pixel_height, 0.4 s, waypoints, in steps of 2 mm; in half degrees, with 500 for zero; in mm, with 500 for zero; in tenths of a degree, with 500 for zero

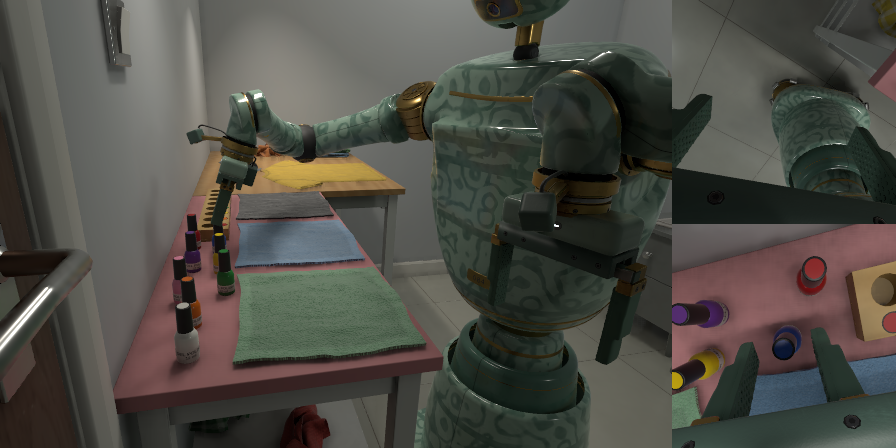R -229 249 782, -33 94 -8, -21 1 98, 43. L 222 223 372, 1 100 0, -53 0 85, 110. Base. Camera 1132, 1 32 95, 100 -2 0

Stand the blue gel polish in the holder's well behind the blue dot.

R216225430500500500490 L545317454 B500500500
